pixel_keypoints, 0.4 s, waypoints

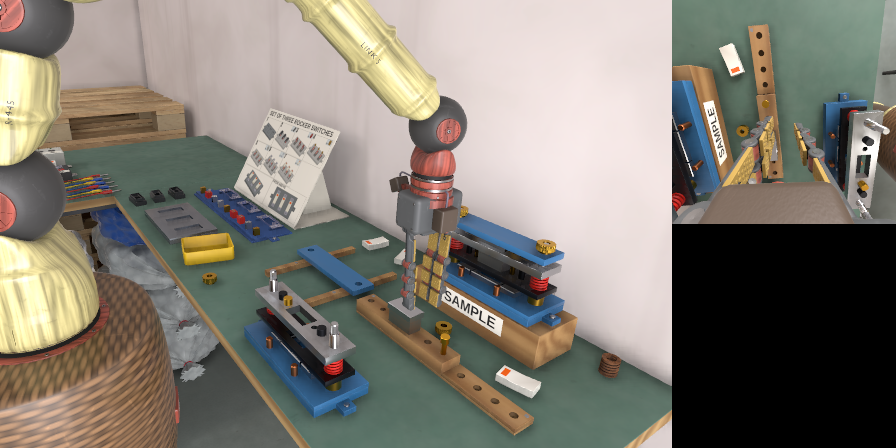R 138 114 836, -3 92 39, -85 18 -49, 33. Base. Camera 570, 2 -92 -38

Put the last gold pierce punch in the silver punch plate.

R617535507622626506598640505 B500500500
